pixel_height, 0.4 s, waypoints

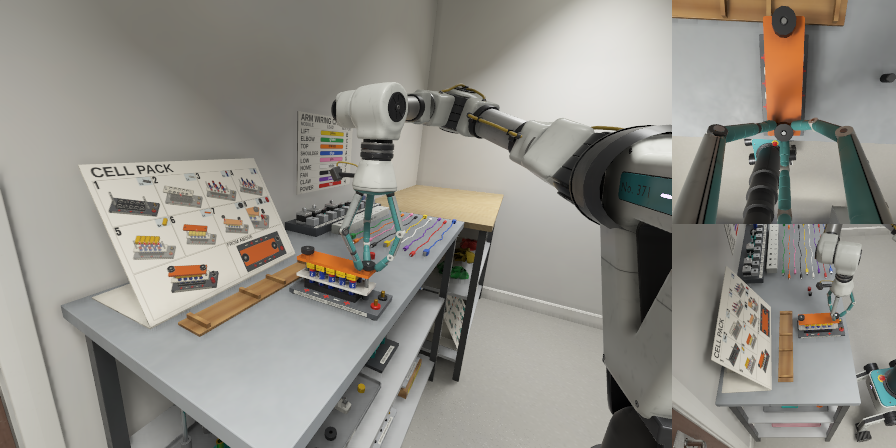R 75 232 555, 0 100 0, 85 0 52, 26, tips 0 -20 199, 16 10 200, -16 11 200. Base. Camera 325, 1 27 96, 100 -5 0

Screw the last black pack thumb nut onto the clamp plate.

R368263092500444500507t500498499i503502499m497502499 B500501500
